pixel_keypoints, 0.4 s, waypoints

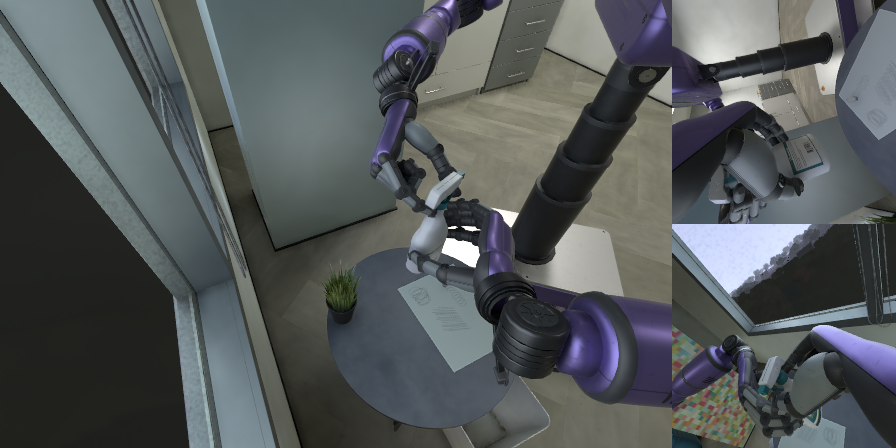R 223 -58 712, 63 76 -13, -76 58 -29, 25, tips 26 49 217, 26 122 219, 11 78 110, -18 73 99, -39 73 89. L 234 46 787, -55 -20 81, -77 50 -40, 93, tips 27 -23 218, 37 -142 220, 7 -144 220, -22 -134 212, -48 -140 191. Camera 1413, -4 -66 -75

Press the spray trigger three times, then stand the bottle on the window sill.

R566395501609450499598464503t500499500i500501500m500500500r500500500l501500500 L644549498583544502611511495t498466495i499520498m501515496r500501500l500499500
